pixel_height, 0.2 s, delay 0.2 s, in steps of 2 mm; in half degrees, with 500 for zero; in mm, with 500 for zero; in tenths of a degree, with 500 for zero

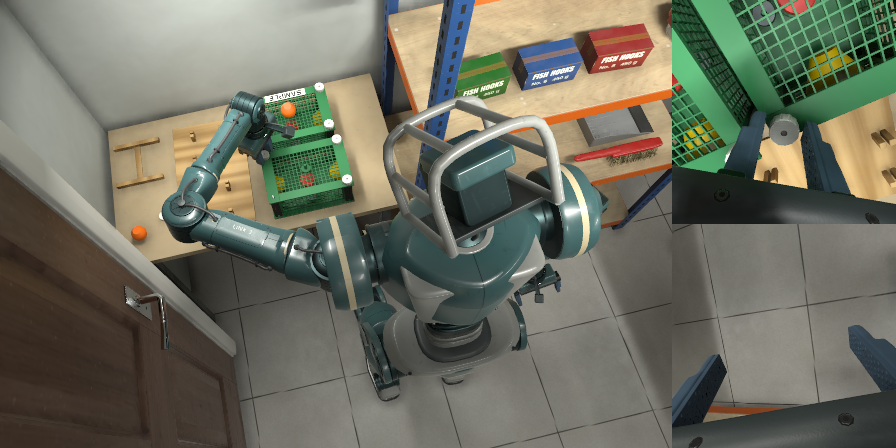R 530 1770 497, 31 92 -23, -93 24 -28, 110. L -253 1289 743, 1 100 0, -45 0 -89, 33. Base. Camera 2205, -5 92 39, 100 5 0

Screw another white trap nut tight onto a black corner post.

R537294217 L263153458499389500500 B500500500
